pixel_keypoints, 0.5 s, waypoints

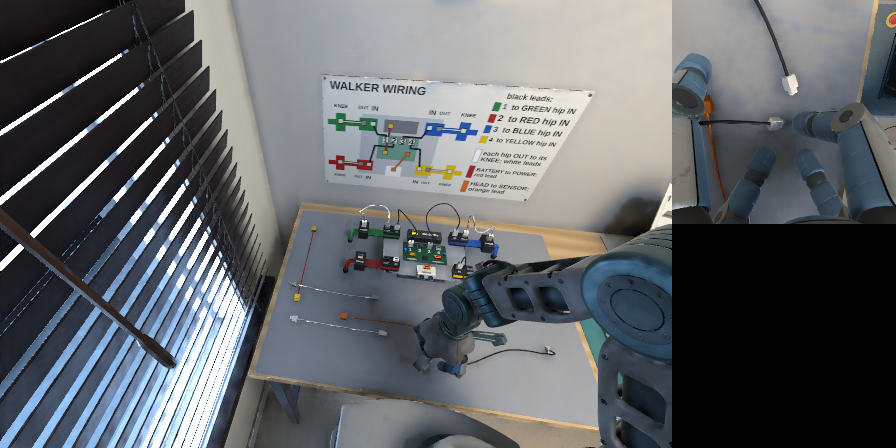R 230 308 736, -1 67 74, -81 43 -39, 103, tips 0 -93 158, 24 0 158, 0 29 158, -24 0 157. Base. Camera 806, 0 -66 -75

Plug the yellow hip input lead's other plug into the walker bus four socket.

R606667545610675537577718545t500500500i500500500m500500500r500500500 B500500500
